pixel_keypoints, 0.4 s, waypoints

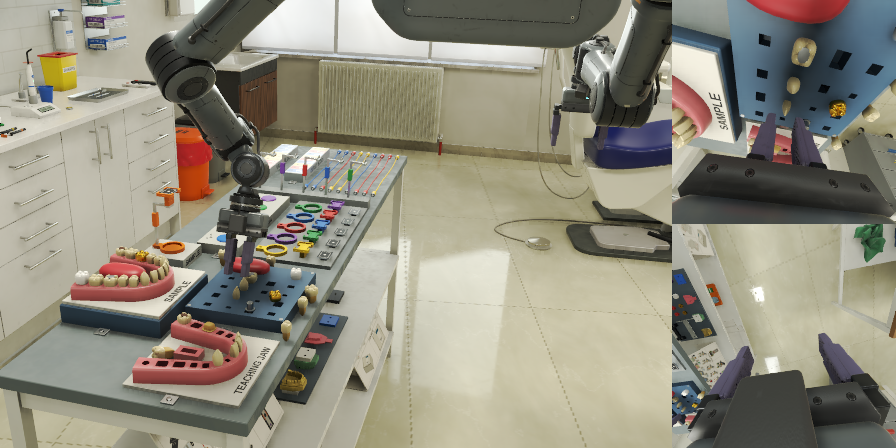R 566 -193 1583, -3 93 37, 97 11 -22, 94. L -205 95 1395, -14 99 1, 97 14 -18, 25. Base. Camera 690, 3 -93 -37

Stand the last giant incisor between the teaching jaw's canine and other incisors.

R746300500 L407510506410598504391592507
